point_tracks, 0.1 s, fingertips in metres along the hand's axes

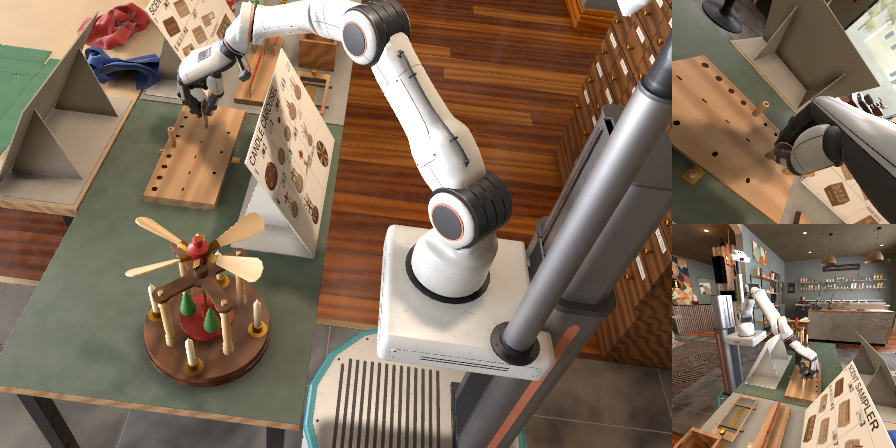R -340 -298 1552, -8 56 83, -100 -3 -7, 0, tips 23 59 176, 30 80 177, 6 77 175, -14 57 94, -30 56 85. Base. Camera 1059, 9 -67 -74
0: (198.8, 72.7, 1.453)
1: (207.8, 108.3, 1.553)
2: (200.0, 108.0, 1.552)
3 thumb: (0.023, 0.059, 0.176)
4 index: (0.030, 0.080, 0.177)
5 middle: (0.006, 0.077, 0.175)
6 ring: (-0.014, 0.057, 0.094)
7 little: (-0.030, 0.056, 0.085)
base: (0.000, 0.000, 0.000)

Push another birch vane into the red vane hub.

0: (198.8, 72.2, 1.453)
1: (207.8, 107.9, 1.552)
2: (200.0, 107.6, 1.551)
3 thumb: (0.023, 0.064, 0.174)
4 index: (0.030, 0.078, 0.177)
5 middle: (0.006, 0.075, 0.174)
7 little: (-0.030, 0.056, 0.084)
